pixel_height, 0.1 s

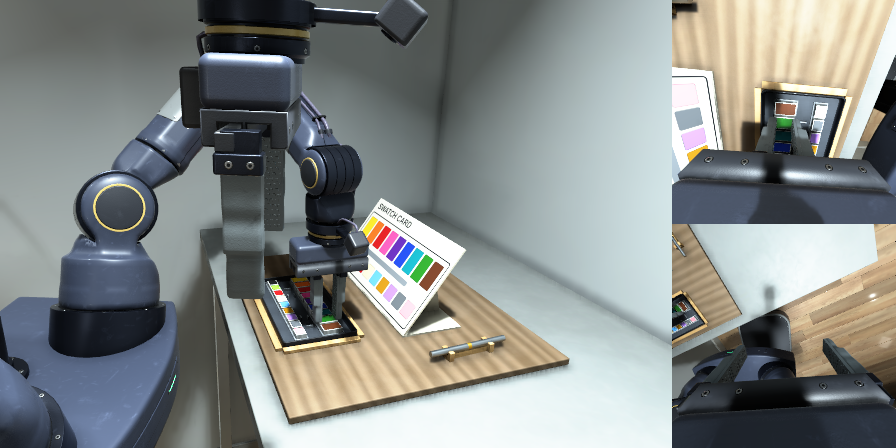R -48 118 317, 0 100 0, 1 0 -100, 110. L 0 367 681, 0 100 0, -94 1 -34, 21. Base. Camera 406, 1 31 95, 100 -4 0

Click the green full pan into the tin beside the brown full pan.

R260240288 L325317028500500500500 B500500500
